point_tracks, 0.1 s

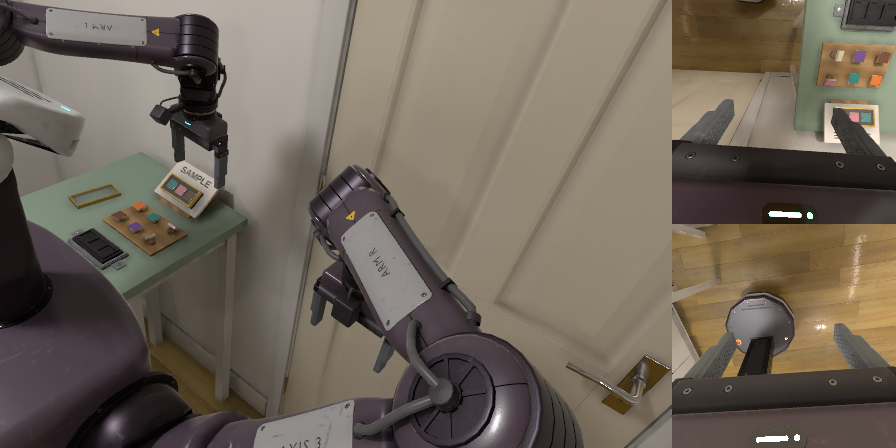R 18 173 711, -17 77 61, 78 48 -40, 110. L -274 -112 946, -17 77 61, -78 -48 40, 110. Base. Camera 1663, 17 -77 -61
0: (363.2, 282.7, 0.638)
1: (314.0, 314.1, 0.737)
2: (382.3, 364.3, 0.685)
10: (197.6, 112.4, 0.873)
11: (177.1, 153.6, 0.972)
12: (220.3, 181.9, 0.921)
base: (0.000, 0.000, 0.000)

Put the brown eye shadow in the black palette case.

0: (362.9, 282.7, 0.637)
1: (313.8, 314.0, 0.737)
2: (382.1, 364.3, 0.685)
10: (194.8, 113.0, 0.877)
11: (181.6, 157.9, 0.969)
12: (209.9, 177.9, 0.931)
base: (0.000, 0.000, -0.001)
